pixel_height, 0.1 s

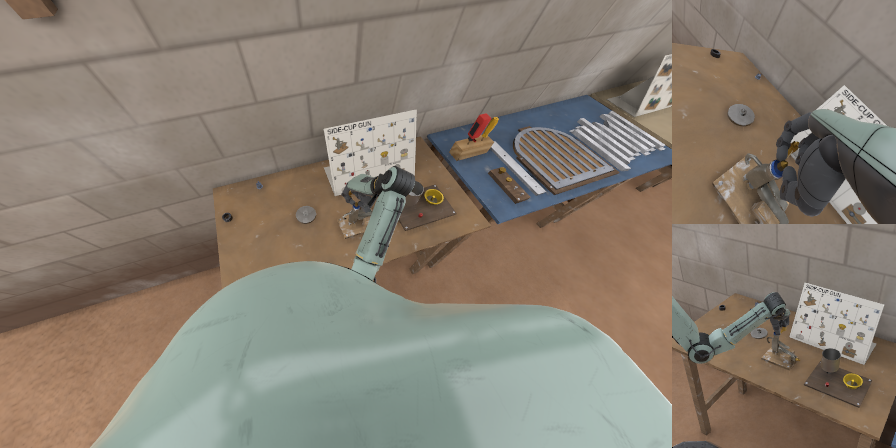R 79 703 488, 0 100 0, -60 0 80, 0, tips 12 44 129, 33 64 131, 8 54 85, -14 50 76. Base. Camera 863, 0 87 49, 100 0 0

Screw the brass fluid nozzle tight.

R356203159500500500501t509507498i496492496m500500500r500500499 B500500500
